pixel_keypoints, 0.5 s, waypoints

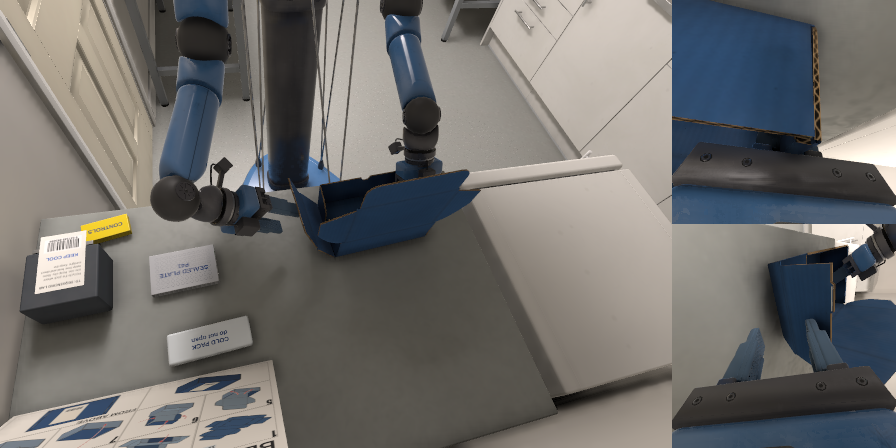R -106 -11 777, 70 13 70, 65 -54 -54, 52. L 193 -33 908, 6 87 49, 94 -21 25, 13. Base. Camera 756, 12 -51 -85

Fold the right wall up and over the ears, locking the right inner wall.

R447461531479495535507458520 L581409506582478503575481506 B500500500
